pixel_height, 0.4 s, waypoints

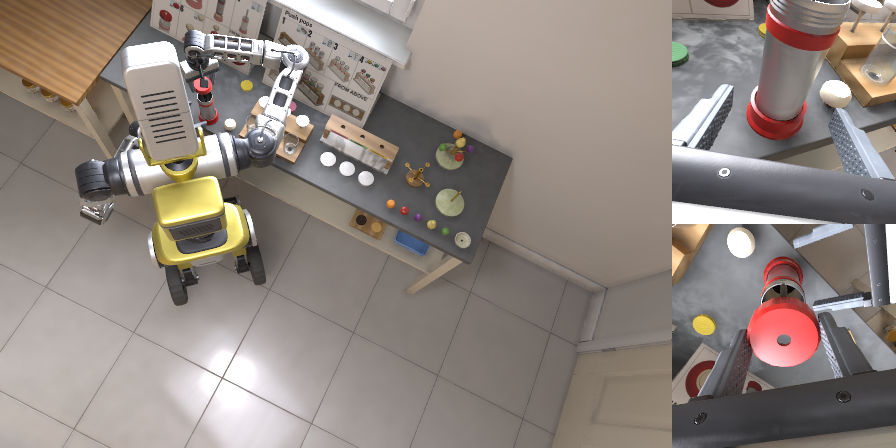R -231 1521 962, 0 100 0, -87 0 -50, 59. L -267 1668 932, 74 36 56, 60 0 -80, 86. Base. Camera 1734, 13 94 31, 99 -14 0

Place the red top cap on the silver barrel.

R203089182500500500486 L194113066 B500500500
